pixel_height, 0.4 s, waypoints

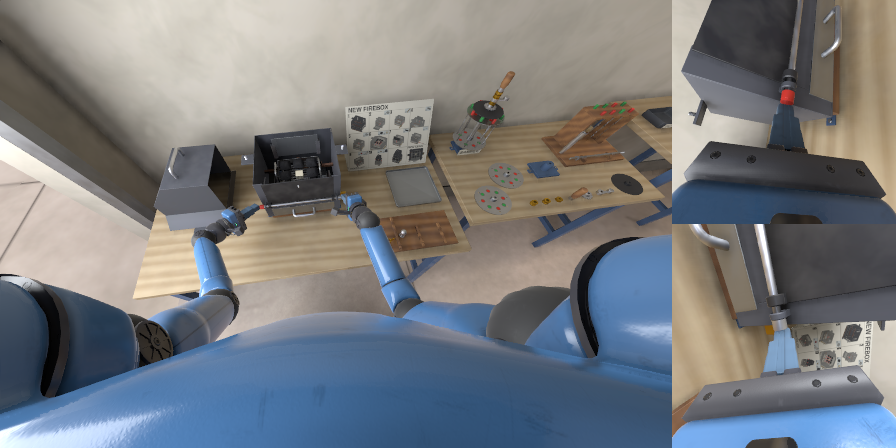R 38 765 544, -31 49 82, -7 -87 49, 0. L -328 766 492, 59 25 77, 5 94 -34, 0. Base. Camera 905, 0 88 48, 100 0 0

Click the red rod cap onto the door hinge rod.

R342196141500499501501 L256207137500502499500 B501500500
